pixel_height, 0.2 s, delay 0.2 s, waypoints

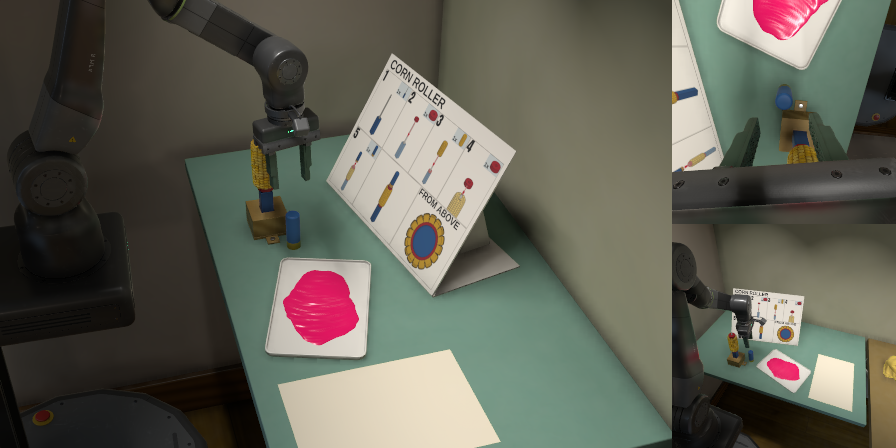R -88 969 1482, 4 100 -4, -89 1 -45, 52. Base. Camera 1125, 0 59 81, 100 0 0

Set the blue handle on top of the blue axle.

R292198108505503504500 B500500500
